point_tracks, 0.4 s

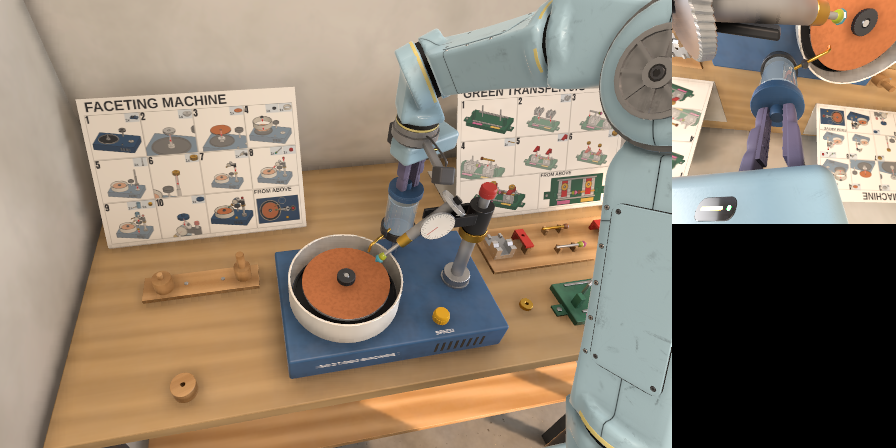R 114 -69 701, -4 70 71, -85 35 -39, 14. Base. Camera 690, 4 -70 -71
0: (416.9, 117.3, 0.615)
1: (411.8, 177.8, 0.707)
2: (395.5, 184.3, 0.694)
base: (0.000, 0.000, 0.000)

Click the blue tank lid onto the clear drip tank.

0: (417.8, 119.3, 0.615)
1: (410.0, 179.3, 0.707)
2: (397.0, 184.4, 0.696)
